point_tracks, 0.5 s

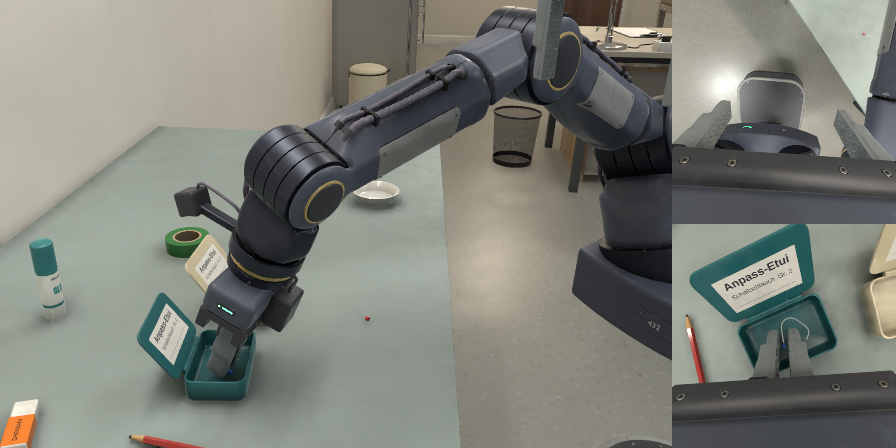R -113 135 663, -36 78 51, 35 -39 85, 9. L 228 -124 551, 0 91 42, -62 -33 72, 110. Camera 1227, 0 -91 -42
0: (258.8, 267.3, 0.602)
1: (216.2, 364.3, 0.651)
2: (230.4, 348.0, 0.676)
10: (632.0, -81.2, 0.500)
11: (540.0, 63.7, 0.597)
12: (681.4, 90.1, 0.504)

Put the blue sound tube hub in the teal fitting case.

0: (259.5, 249.4, 0.595)
1: (215.5, 349.6, 0.642)
2: (231.2, 332.3, 0.669)
10: (632.1, -81.2, 0.501)
11: (540.0, 63.6, 0.597)
12: (681.4, 90.1, 0.504)
